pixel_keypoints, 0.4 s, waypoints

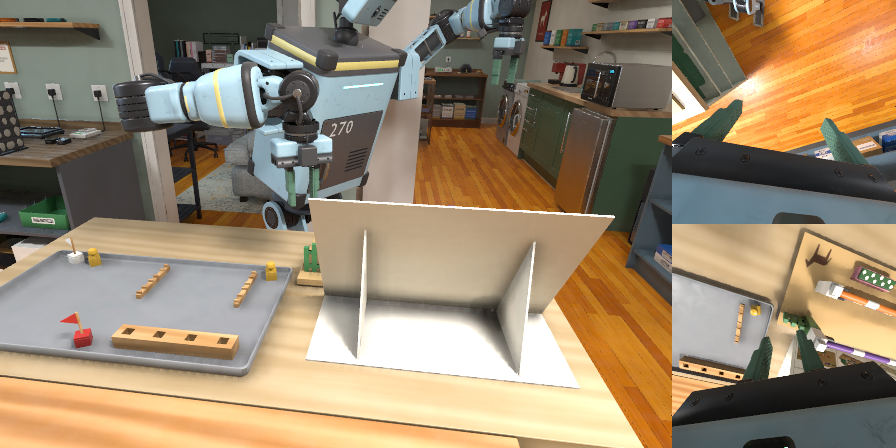R -67 -52 862, -1 92 40, 92 -15 37, 35. L 523 -450 1333, -1 92 40, 68 -28 68, 110. Base. Camera 1339, 1 -92 -40

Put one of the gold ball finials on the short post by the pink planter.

R432470545422551549448548535 L671222500673283500656286500
